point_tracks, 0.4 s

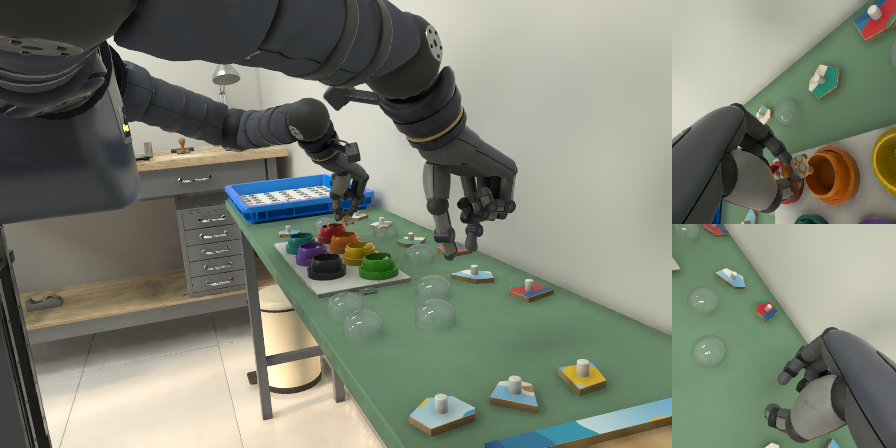R 137 20 601, 8 97 22, 74 -20 65, 12, tips 15 28 124, 15 66 125, 7 44 74, -10 41 66, -21 39 60. L 17 -22 1083, -13 88 46, -76 20 -61, 5, tips 16 -33 125, 16 -61 125, 7 -44 68, -10 -41 60, -22 -41 54. Base. Camera 301, -8 -97 -22
0: (457.1, 130.6, 0.575)
1: (451.3, 244.8, 0.591)
2: (468.7, 238.2, 0.612)
3: (0.015, 0.028, 0.124)
4: (0.015, 0.066, 0.125)
5: (0.007, 0.044, 0.074)
6: (-0.010, 0.041, 0.066)
7: (-0.021, 0.039, 0.060)
10: (352.4, 154.8, 1.029)
11: (338.9, 213.2, 1.076)
12: (348.3, 210.8, 1.091)
13: (0.016, -0.033, 0.125)
14: (0.016, -0.061, 0.125)
15: (0.007, -0.044, 0.068)
16: (-0.010, -0.041, 0.060)
17: (-0.022, -0.041, 0.054)
base: (0.000, 0.000, 0.000)

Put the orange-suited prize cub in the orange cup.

0: (456.7, 130.3, 0.575)
1: (450.9, 244.6, 0.591)
2: (468.5, 237.9, 0.612)
3: (0.015, 0.028, 0.125)
6: (-0.010, 0.041, 0.067)
10: (355.0, 156.2, 1.012)
11: (339.6, 213.7, 1.064)
12: (347.4, 211.7, 1.076)
13: (0.016, -0.038, 0.123)
14: (0.016, -0.055, 0.124)
15: (0.007, -0.043, 0.067)
